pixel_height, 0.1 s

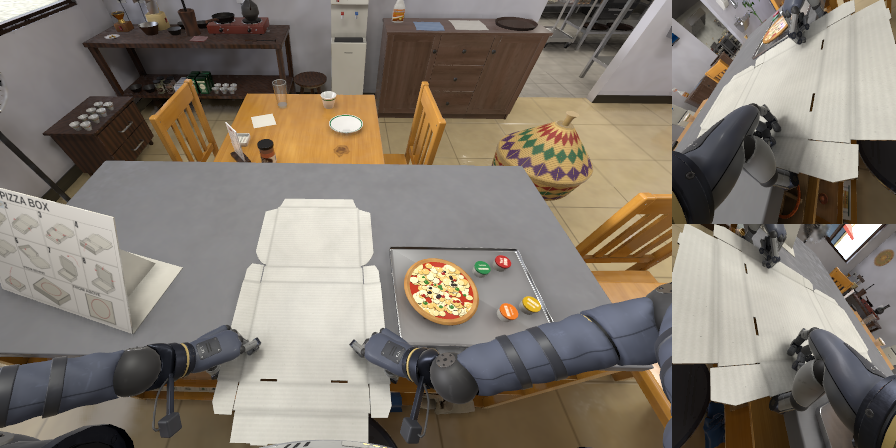R 83 682 153, -8 100 6, -80 -10 59, 30, tips 16 15 108, 16 77 107, 6 43 74, -10 40 66, -21 39 60. L -220 682 159, 8 99 6, -82 10 -56, 29, tips 16 -15 108, 16 -76 107, 6 -44 74, -10 -40 66, -21 -39 59. Base. Camera 678, 0 77 64, 100 0 0

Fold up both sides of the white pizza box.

R371363000490500486499t500502499i500501500m500500500r500500500l500500500 L239360000490500514499t500498499i500498502m500500500r500500499l500500499
